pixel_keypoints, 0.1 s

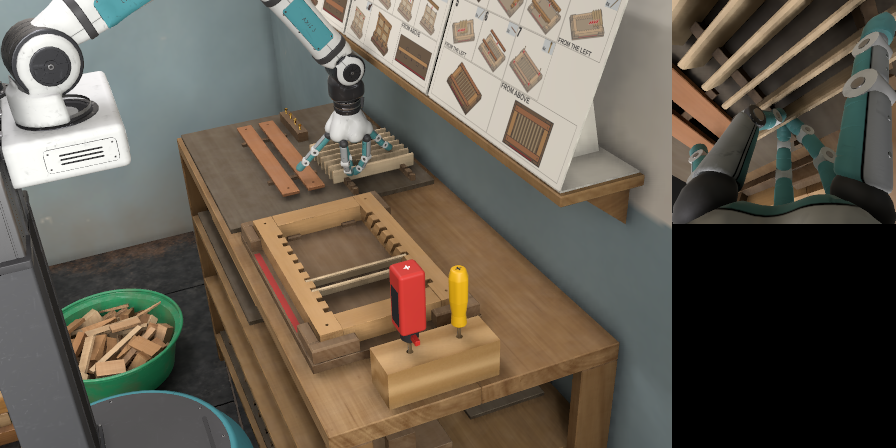R 35 -129 1874, 7 81 58, 35 53 -78, 3, tips 0 -9 146, 107 -35 134, 6 8 147, -6 8 146, -110 -36 131. Base. Camera 882, -8 -86 -50

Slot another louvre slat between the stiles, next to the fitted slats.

R511340497511403501517415494t500528477i495502504m483478479r516479481l506502505 B500500500
